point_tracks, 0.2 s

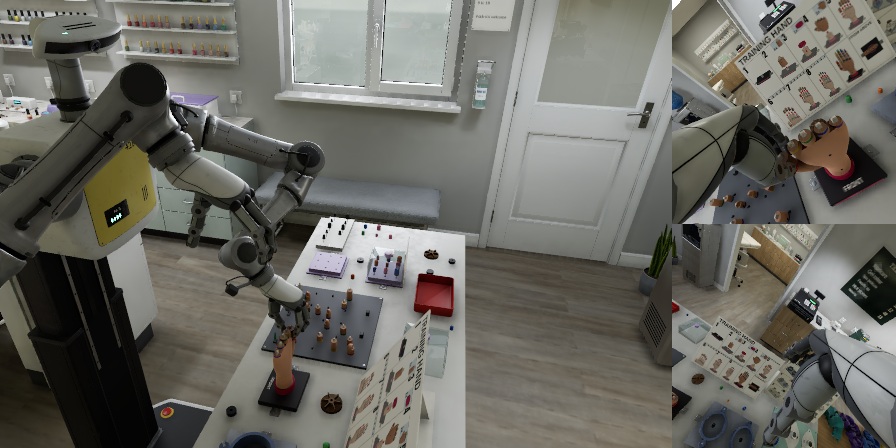R -161 29 715, -1 87 49, 97 13 -20, 104, tips 9 -10 133, 25 112 135, 7 113 135, -11 113 131. L -116 265 1173, 2 87 49, -97 -9 21, 11, tips 16 -37 134, 25 -64 135, 6 -66 135, -11 -46 61. Base. Camera 951, 1 -87 -49
0: (221.6, 169.3, 0.656)
1: (193.2, 236.6, 0.727)
2: (268.1, 247.7, 0.702)
3: (0.009, -0.010, 0.133)
4: (0.025, 0.112, 0.135)
5: (0.007, 0.113, 0.135)
6: (-0.011, 0.113, 0.131)
10: (285.0, 290.6, 1.113)
11: (282.6, 328.0, 1.176)
12: (294.5, 329.8, 1.169)
13: (0.016, -0.037, 0.134)
14: (0.025, -0.064, 0.135)
15: (0.006, -0.066, 0.135)
16: (-0.011, -0.046, 0.061)
base: (0.000, 0.000, 0.000)

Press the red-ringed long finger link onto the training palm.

0: (222.5, 169.7, 0.655)
1: (194.1, 237.0, 0.727)
2: (269.0, 248.1, 0.702)
10: (285.5, 290.6, 1.114)
11: (285.0, 328.1, 1.176)
12: (292.6, 329.3, 1.172)
13: (0.018, -0.059, 0.126)
14: (0.023, -0.054, 0.131)
15: (0.006, -0.055, 0.131)
16: (-0.011, -0.046, 0.060)
